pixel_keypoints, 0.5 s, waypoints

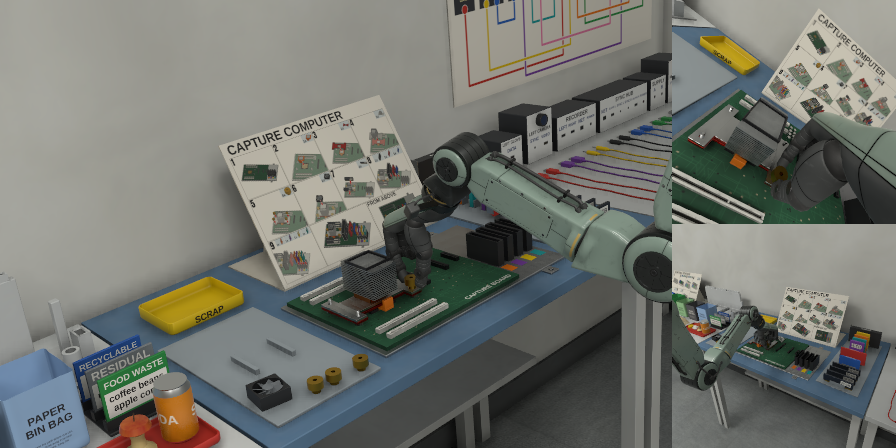R 131 89 1518, 11 92 37, -58 -24 78, 9, tips 17 36 149, 23 74 151, 8 54 85, -14 50 75. Base. Camera 1493, -11 -93 -36

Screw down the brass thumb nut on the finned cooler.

R569479500580579498568571501t500496500i502504500m500500500r500500499 B500500500
